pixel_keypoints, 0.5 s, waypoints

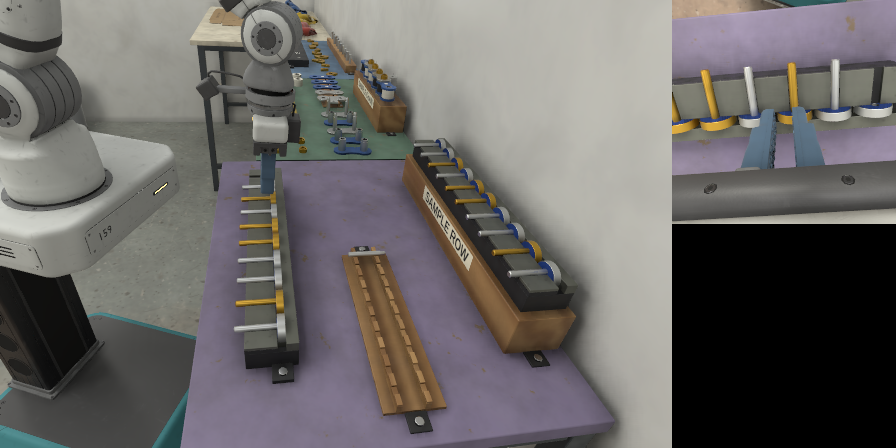R -111 -67 668, -13 82 56, -16 -58 80, 14. Camera 404, 7 -82 -57

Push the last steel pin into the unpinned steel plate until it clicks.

R516399366509522380506502385
